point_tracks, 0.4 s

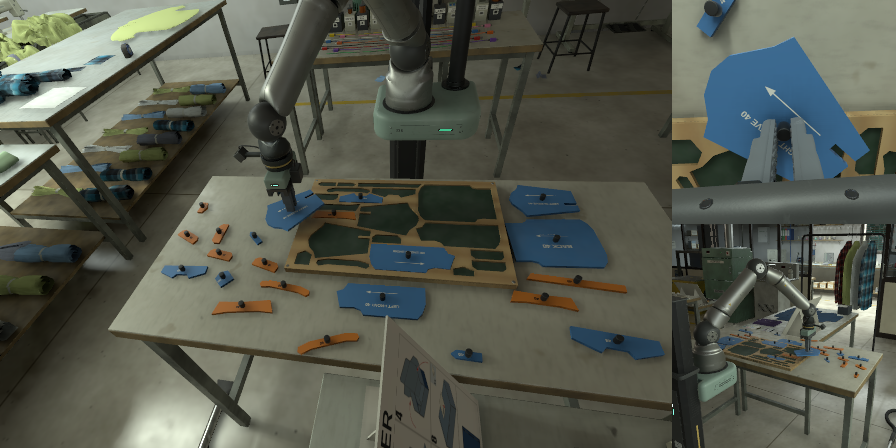R -111 -49 837, 12 70 71, 13 -72 68, 11. Base. Camera 616, -12 -70 -71
0: (278.5, 163.3, 0.752)
1: (288.7, 207.4, 0.827)
2: (291.4, 198.9, 0.848)
base: (0.000, 0.000, 0.000)

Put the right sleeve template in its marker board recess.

0: (314.5, 178.0, 0.705)
1: (320.3, 221.3, 0.785)
2: (325.7, 216.1, 0.795)
